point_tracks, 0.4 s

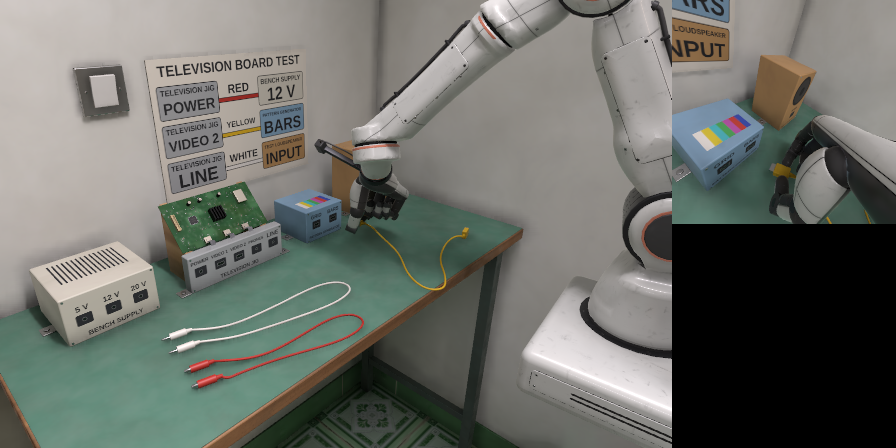R 53 8 1116, -24 83 51, 45 -37 81, 5, tips 24 46 154, 25 84 157, 9 62 95, -14 59 85, -31 57 77. Base. Camera 508, 0 -91 -41
0: (371.8, 182.2, 1.055)
1: (355.0, 228.4, 1.105)
2: (359.5, 224.4, 1.126)
3: (0.024, 0.046, 0.154)
4: (0.025, 0.084, 0.157)
5: (0.009, 0.062, 0.095)
6: (-0.014, 0.059, 0.085)
7: (-0.031, 0.057, 0.077)
base: (0.000, 0.000, 0.000)

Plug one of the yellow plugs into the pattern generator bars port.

0: (366.0, 182.7, 1.054)
1: (350.2, 226.4, 1.116)
2: (355.5, 223.6, 1.130)
3: (0.026, 0.051, 0.153)
4: (0.026, 0.079, 0.154)
5: (0.009, 0.063, 0.092)
6: (-0.014, 0.060, 0.082)
7: (-0.030, 0.058, 0.074)
